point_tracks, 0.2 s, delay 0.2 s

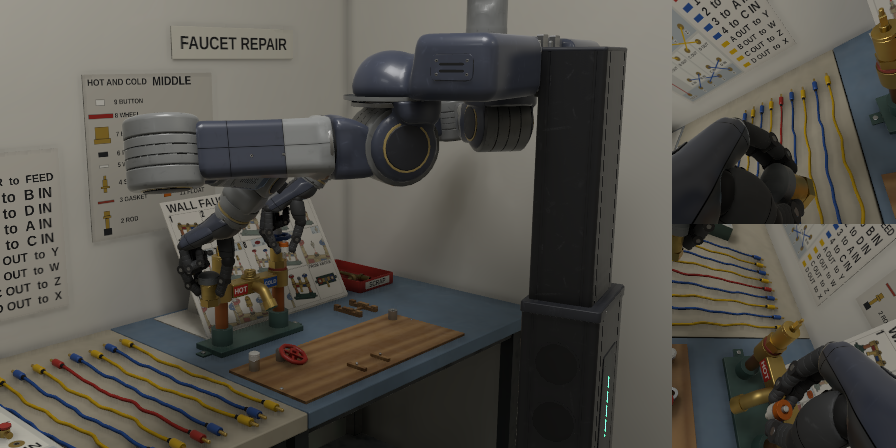R -103 43 1560, 0 98 21, -100 2 -8, 12, tips 15 31 125, 24 59 125, 7 58 125, -10 42 58, -22 41 53. L -211 106 1334, 0 98 21, 92 8 -39, 22, tips 15 -28 124, 24 -65 125, 6 -65 126, -10 -43 56, -22 -42 51. Base. Camera 1380, 0 -98 -20
0: (281.5, 184.3, 1.535)
1: (290.8, 244.7, 1.561)
2: (274.4, 245.1, 1.559)
3: (0.015, 0.031, 0.125)
4: (0.024, 0.059, 0.125)
5: (0.007, 0.058, 0.125)
6: (-0.010, 0.042, 0.058)
7: (-0.022, 0.041, 0.053)
10: (206.4, 215.9, 1.309)
11: (219.8, 287.6, 1.326)
12: (198.2, 284.8, 1.342)
13: (0.015, -0.028, 0.124)
14: (0.024, -0.065, 0.125)
15: (0.006, -0.065, 0.126)
16: (-0.010, -0.043, 0.056)
17: (-0.022, -0.042, 0.051)
base: (0.000, 0.000, 0.000)

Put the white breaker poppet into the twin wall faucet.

0: (248.4, 187.8, 1.559)
1: (254.9, 247.2, 1.586)
2: (244.8, 247.6, 1.582)
3: (0.016, 0.040, 0.123)
4: (0.023, 0.056, 0.124)
5: (0.006, 0.053, 0.123)
6: (-0.011, 0.043, 0.057)
7: (-0.022, 0.041, 0.052)
10: (206.4, 215.6, 1.309)
11: (216.0, 286.8, 1.329)
12: (202.0, 285.0, 1.339)
13: (0.016, -0.041, 0.121)
14: (0.023, -0.057, 0.123)
15: (0.006, -0.060, 0.124)
17: (-0.021, -0.041, 0.051)
